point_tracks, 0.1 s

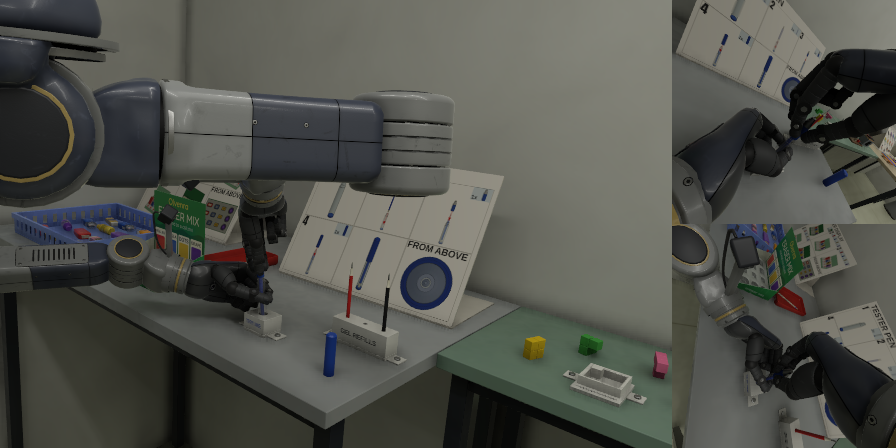R -124 65 931, 9 96 26, -24 -23 94, 2, tips 17 37 124, 24 53 125, 6 55 126, -10 43 56, -22 42 51. L -113 123 937, 77 43 -47, -57 13 -81, 0, tips 18 -44 121, 18 -48 122, 7 -45 62, -10 -43 55, -22 -42 51. Base. Camera 1248, 8 -97 -22
0: (248.4, 191.0, 0.899)
1: (259.0, 265.6, 0.920)
2: (257.4, 261.6, 0.941)
3: (0.017, 0.037, 0.124)
4: (0.024, 0.053, 0.125)
5: (0.006, 0.055, 0.126)
6: (-0.010, 0.043, 0.056)
7: (-0.022, 0.042, 0.051)
10: (215.6, 264.2, 0.993)
11: (261.2, 300.1, 0.929)
12: (269.5, 297.1, 0.945)
13: (0.018, -0.044, 0.121)
14: (0.018, -0.048, 0.122)
15: (0.007, -0.045, 0.062)
16: (-0.010, -0.043, 0.055)
17: (-0.022, -0.042, 0.051)
base: (0.000, 0.000, 0.000)

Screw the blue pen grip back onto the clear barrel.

0: (247.5, 190.3, 0.900)
1: (258.4, 265.0, 0.921)
2: (256.7, 260.7, 0.943)
3: (0.017, 0.036, 0.124)
4: (0.024, 0.055, 0.125)
5: (0.006, 0.056, 0.126)
6: (-0.011, 0.042, 0.056)
10: (211.6, 262.9, 1.003)
11: (257.4, 297.9, 0.940)
12: (265.4, 295.0, 0.956)
13: (0.020, -0.072, 0.104)
14: (0.024, -0.022, 0.105)
16: (-0.010, -0.044, 0.055)
17: (-0.021, -0.041, 0.051)
